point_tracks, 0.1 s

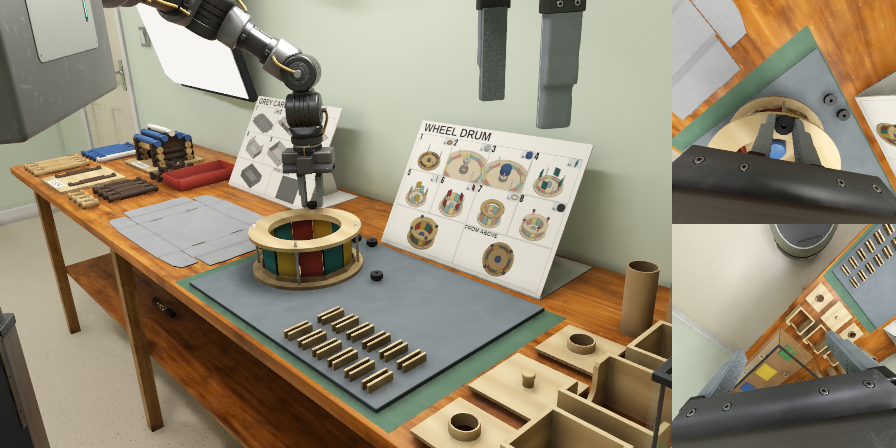R 139 -97 459, 6 93 35, -10 -35 93, 110. L -54 -51 1374, 7 93 36, 98 0 -19, 25. Base. Camera 552, -6 -93 -35
0: (525.7, -80.1, 0.417)
1: (556.0, 110.2, 0.398)
2: (489.0, 84.1, 0.520)
10: (306.8, 148.8, 1.331)
11: (320.8, 200.3, 1.370)
12: (301.6, 200.5, 1.378)
base: (0.000, 0.000, 0.000)

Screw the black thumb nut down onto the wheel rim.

0: (526.0, -80.2, 0.417)
1: (556.4, 110.0, 0.399)
2: (489.3, 84.0, 0.520)
10: (307.1, 149.9, 1.331)
11: (314.4, 202.2, 1.367)
12: (307.7, 200.8, 1.379)
